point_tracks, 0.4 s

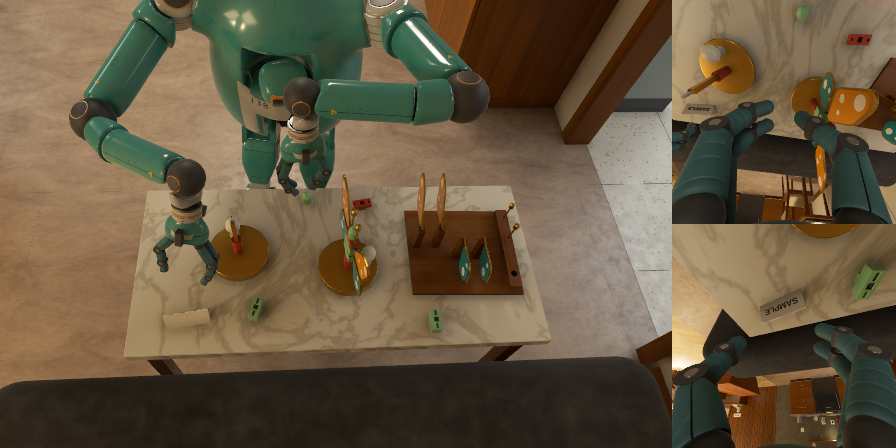R -321 102 1129, -15 81 56, 98 22 -4, 76, tips 0 -52 146, 12 42 147, -12 42 147. L -71 -84 1137, -5 62 78, 98 -13 16, 22, tips 0 20 145, 12 -19 146, -12 -19 146. Base. Camera 1193, 6 -50 -86
0: (185.9, 225.3, 1.062)
1: (164.8, 265.5, 1.131)
2: (207.8, 275.3, 1.127)
3: (0.000, -0.052, 0.146)
4: (0.012, 0.042, 0.147)
5: (-0.012, 0.042, 0.147)
10: (302.0, 143.2, 1.043)
11: (311.7, 183.0, 1.140)
12: (292.6, 185.3, 1.133)
13: (0.000, 0.020, 0.145)
14: (0.012, -0.019, 0.146)
15: (-0.012, -0.019, 0.146)
base: (0.000, 0.000, 0.000)

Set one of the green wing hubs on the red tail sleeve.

0: (233.6, 242.4, 1.072)
1: (215.0, 282.5, 1.140)
2: (246.4, 290.4, 1.136)
3: (0.000, -0.037, 0.146)
4: (0.012, 0.030, 0.147)
5: (-0.012, 0.030, 0.147)
10: (351.9, 151.0, 0.996)
11: (356.6, 187.2, 1.100)
12: (337.0, 188.9, 1.094)
14: (0.012, -0.018, 0.147)
